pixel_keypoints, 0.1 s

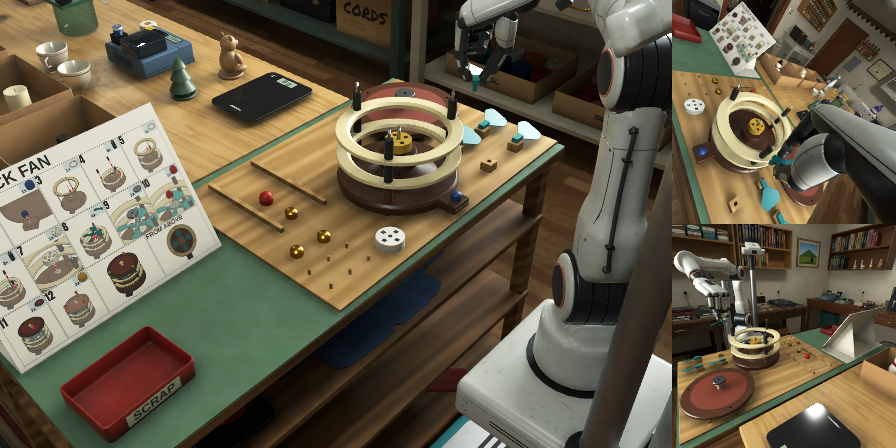R 279 -299 1405, -4 75 66, -98 -16 12, 0, tips 19 50 177, 23 81 178, 9 63 94, -14 59 83, -31 58 75. Base. Camera 883, -3 -78 -62

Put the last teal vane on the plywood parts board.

R657227522650308522644306523t501508498i501493498m500500497r500501497l501500499 B500500500
